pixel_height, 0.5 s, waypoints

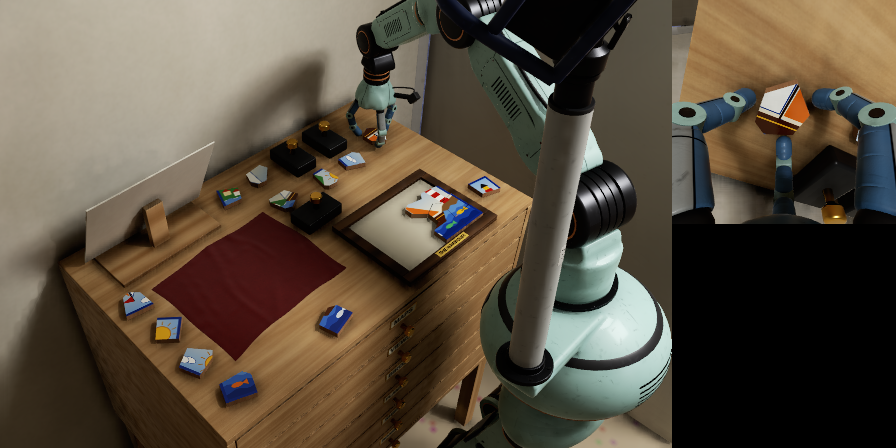R 95 1008 1392, 0 100 -1, -71 0 -70, 59, tips 0 -38 146, 32 19 146, -32 19 146. Base. Camera 1027, 0 69 73, 100 0 0

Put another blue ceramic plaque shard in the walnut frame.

R373132019500500500471t500510500i493495500m509495500 B500500500
